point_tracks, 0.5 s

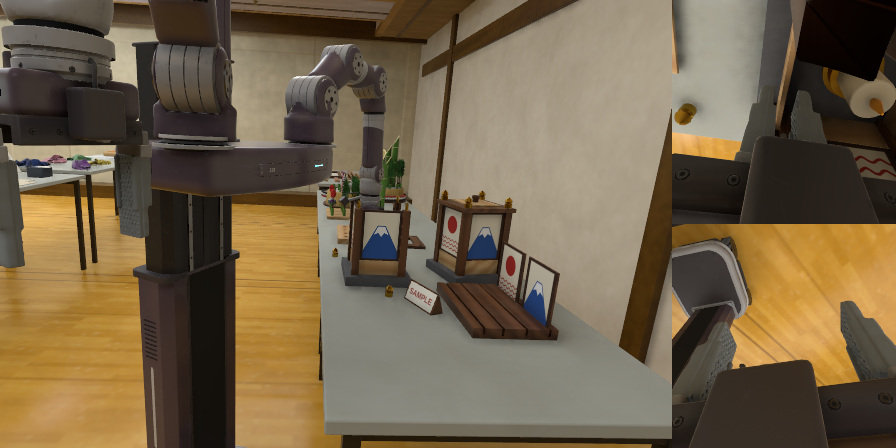R -212 8 339, -5 97 22, -44 17 -88, 94. L 103 54 1361, -5 97 23, 4 23 -97, 18. Base. Camera 443, 5 -97 -22
0: (64.2, 79.6, 0.313)
1: (137.3, 221.1, 0.389)
2: (-3.5, 248.6, 0.289)
10: (368.6, 203.8, 1.334)
11: (366.8, 241.1, 1.343)
12: (365.5, 238.0, 1.379)
base: (0.000, 0.000, 0.000)

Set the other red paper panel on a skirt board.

10: (370.8, 174.1, 1.313)
11: (368.8, 212.2, 1.321)
12: (367.5, 209.9, 1.358)
